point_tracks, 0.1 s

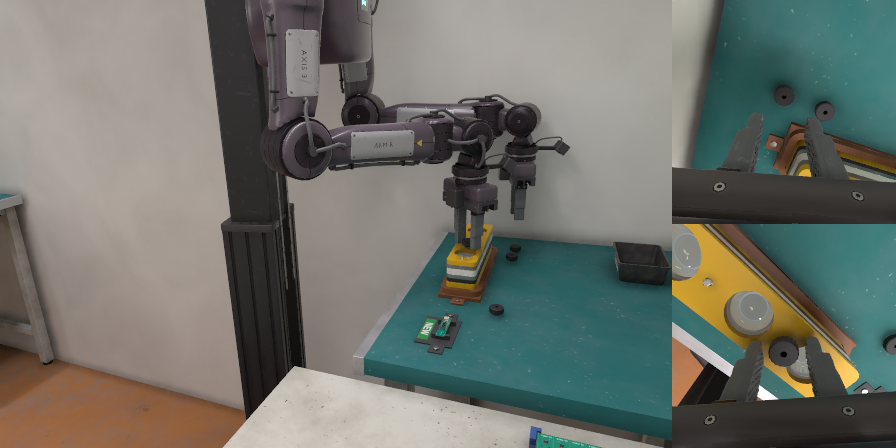R 265 32 1009, 5 95 31, 41 26 -87, 36. L 414 -28 1146, 5 95 31, -16 31 -94, 36. Base. Camera 446, -5 -95 -31
0: (468.7, 180.9, 0.971)
1: (458.2, 235.1, 1.034)
2: (476.2, 243.3, 0.984)
10: (519.3, 158.8, 1.109)
11: (518.5, 214.5, 1.120)
12: (514.1, 207.3, 1.173)
base: (0.000, 0.000, 0.000)

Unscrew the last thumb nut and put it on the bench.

0: (469.1, 181.2, 0.972)
1: (464.7, 234.6, 1.036)
2: (470.2, 244.3, 0.983)
10: (519.3, 158.8, 1.109)
11: (518.5, 214.5, 1.120)
12: (514.0, 207.3, 1.173)
